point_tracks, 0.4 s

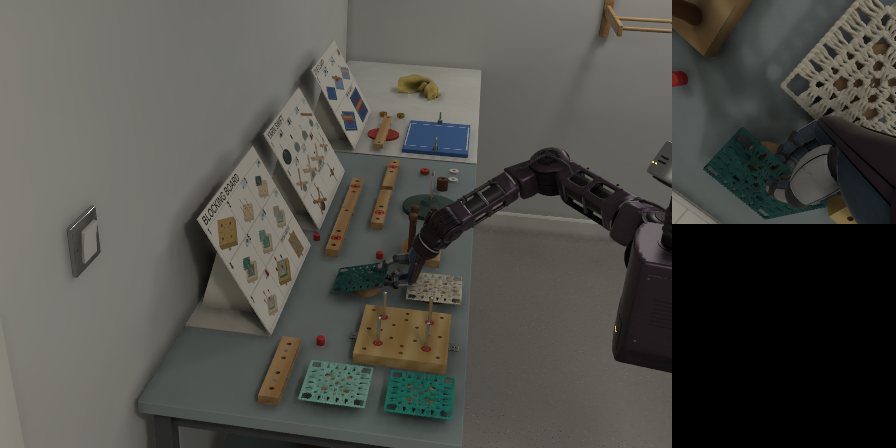R 109 113 1900, -95 18 27, 28 88 38, 13, tips 13 26 104, 20 52 105, 6 52 105, -8 34 55, -17 33 50. Base. Camera 991, 3 -90 -44
0: (431.8, 263.0, 1.867)
1: (379.7, 265.4, 1.893)
2: (383.3, 277.7, 1.906)
3: (0.013, 0.026, 0.104)
4: (0.020, 0.052, 0.105)
5: (0.006, 0.052, 0.105)
6: (-0.008, 0.034, 0.055)
7: (-0.017, 0.033, 0.050)
base: (0.000, 0.000, 0.000)

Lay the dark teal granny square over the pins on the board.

0: (431.9, 262.1, 1.865)
1: (380.5, 267.0, 1.894)
2: (382.7, 274.4, 1.902)
3: (0.013, 0.035, 0.105)
4: (0.020, 0.045, 0.105)
5: (0.006, 0.043, 0.106)
